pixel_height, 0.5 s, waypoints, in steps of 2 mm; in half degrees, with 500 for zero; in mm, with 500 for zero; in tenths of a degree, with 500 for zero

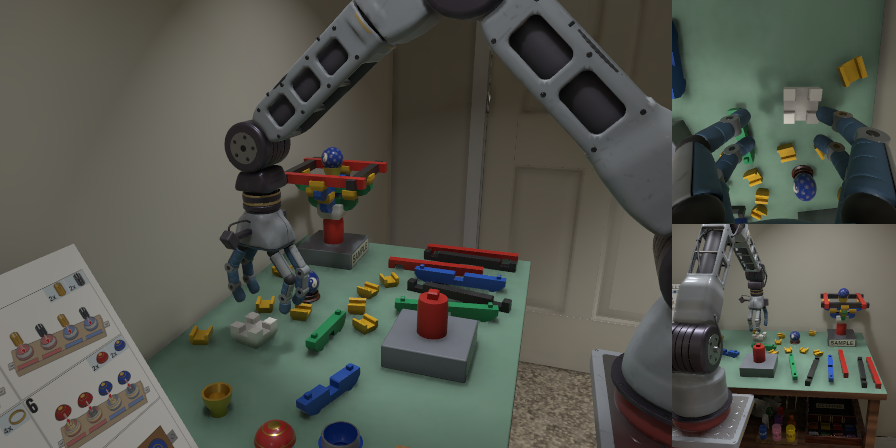R -118 396 817, 1 100 0, -86 1 52, 73, tips 18 -45 146, 18 44 146, -18 44 147, -18 -44 146. Base. Camera 1263, -1 32 95, 100 2 0

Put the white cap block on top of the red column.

R252303425500501501501t500500500i500500500m500499500r500500500 B500500500
